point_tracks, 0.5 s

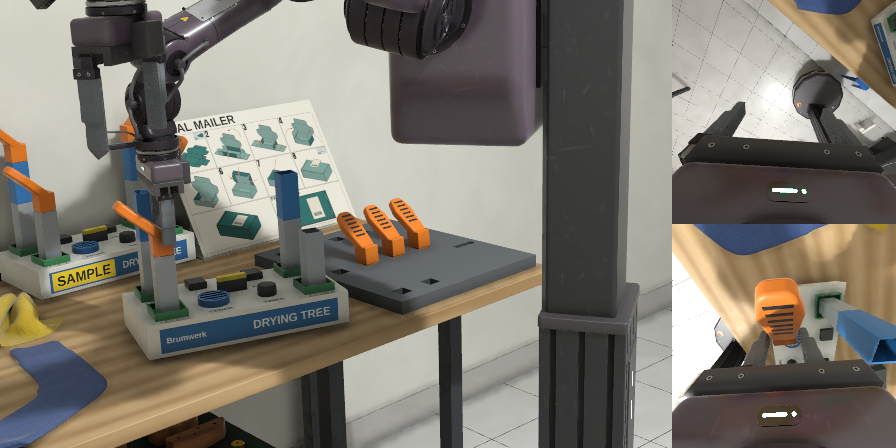R -266 15 1605, 4 96 27, -39 -23 89, 42. L -226 -105 1120, 5 96 26, 36 -26 90, 110. Base. Camera 616, -4 -96 -26
0: (157.0, 156.9, 1.573)
1: (168.7, 237.4, 1.577)
2: (158.9, 227.8, 1.633)
10: (116.1, 14.2, 1.089)
11: (157.8, 116.3, 1.179)
12: (93.5, 137.9, 1.062)
base: (0.000, 0.000, 0.000)

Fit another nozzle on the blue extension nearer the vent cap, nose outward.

0: (215.2, 125.2, 1.582)
1: (223.4, 205.9, 1.582)
2: (219.5, 196.5, 1.644)
10: (116.3, 14.2, 1.089)
11: (158.1, 116.3, 1.179)
12: (93.8, 137.9, 1.062)
